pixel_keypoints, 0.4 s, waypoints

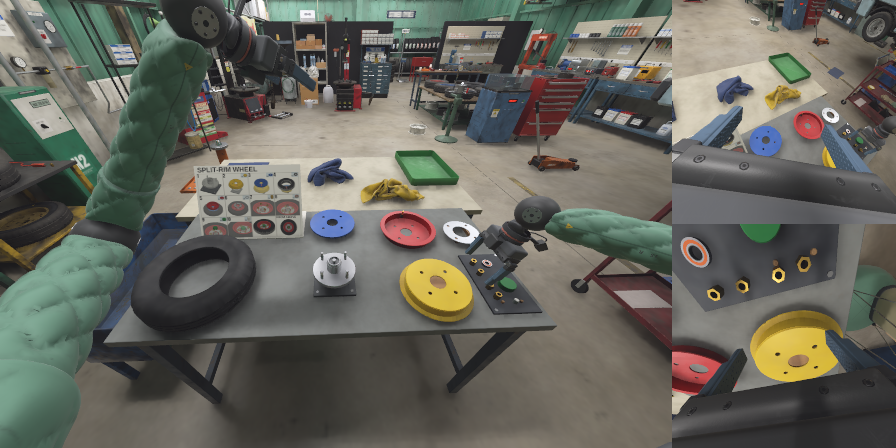R 442 127 690, -30 74 60, 3 64 -77, 110. L -102 -329 516, 53 -3 84, 78 42 -47, 110. Base. Camera 1427, 0 -77 -63

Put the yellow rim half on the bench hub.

R671521499631539498653588497 L453325646498388617472354614 B500500500
